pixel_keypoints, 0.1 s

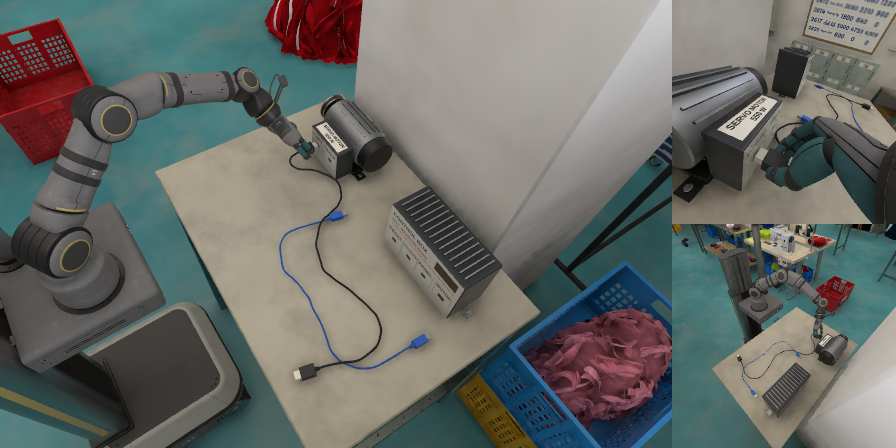R -75 -193 1152, 40 26 88, 50 74 -45, 19, tips 13 24 104, 17 56 105, 3 57 105. Base. Camera 925, 3 -54 -84

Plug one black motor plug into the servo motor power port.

R447351502469378499473388505t501512496i500491497m500497499 B500500500
